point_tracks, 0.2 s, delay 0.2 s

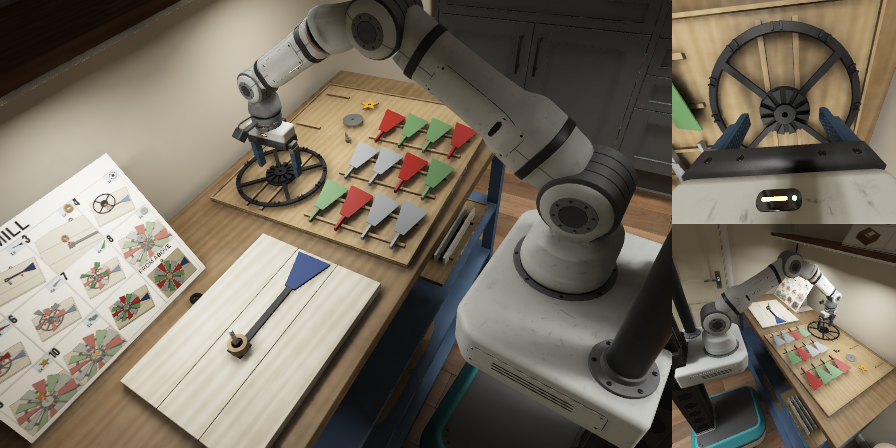R -139 -143 1168, 12 71 70, -85 -28 44, 100. Base. Camera 744, -13 -70 -70
0: (267.8, 123.1, 1.085)
1: (298.6, 170.6, 1.142)
2: (259.4, 159.4, 1.194)
base: (0.000, 0.000, 0.000)

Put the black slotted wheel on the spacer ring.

0: (269.5, 130.5, 1.099)
1: (299.9, 176.9, 1.156)
2: (261.1, 165.7, 1.209)
